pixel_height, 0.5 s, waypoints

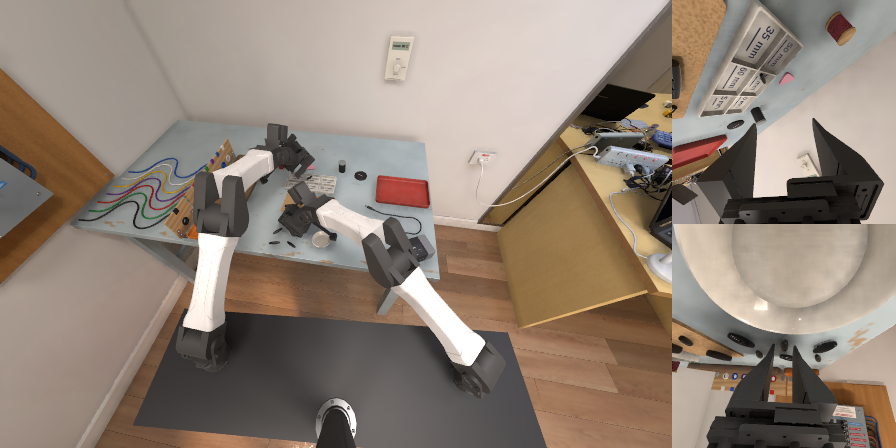R -151 701 458, -63 74 23, -34 0 -94, 25. L -155 593 709, 37 58 72, -64 -40 65, 75. Camera 716, 0 82 58, 100 0 0

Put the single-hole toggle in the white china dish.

R295231022499500499480 L296164122
